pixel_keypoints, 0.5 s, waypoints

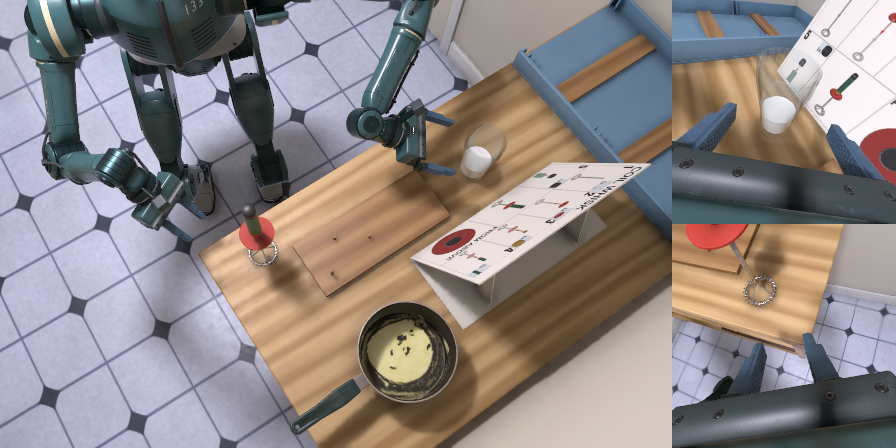R -304 4 1312, 55 53 65, -46 84 -29, 45. L 244 -168 1348, 89 17 42, -3 94 -33, 109. Base. Camera 1331, 1 -33 -94

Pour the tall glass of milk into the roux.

R315454500 L593374523
